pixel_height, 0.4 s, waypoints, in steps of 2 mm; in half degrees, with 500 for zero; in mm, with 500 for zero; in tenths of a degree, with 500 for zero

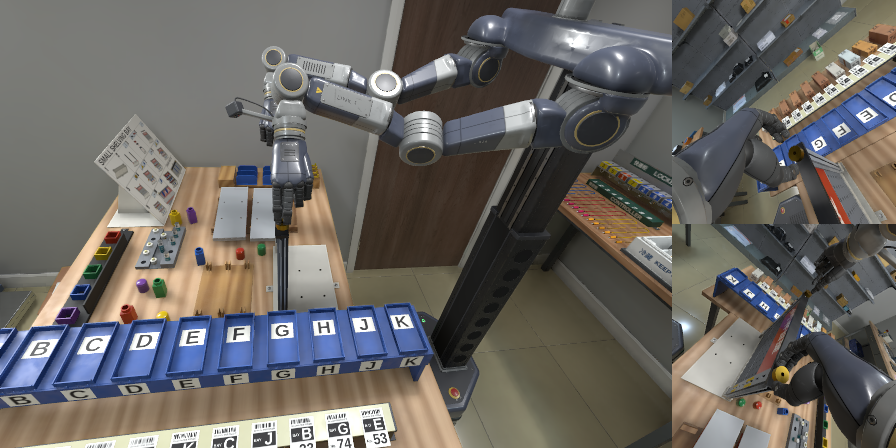R -116 418 849, -3 100 -2, 15 -2 -99, 20, tips 15 28 124, 24 63 125, 6 63 125, -10 41 57, -20 38 57. L -69 388 534, 0 100 0, -15 0 99, 44, tips 15 -17 125, 23 -76 125, 7 -76 125, -10 -40 66, -21 -39 60. Base. Camera 1610, 6 61 79, 100 -10 0

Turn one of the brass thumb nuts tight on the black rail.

R279152595503500497485t501516496i499492498m500492497r500500499l501500500 L282216602500500500492t500497500i500502500m500503500r499500500l500501500 B500500500
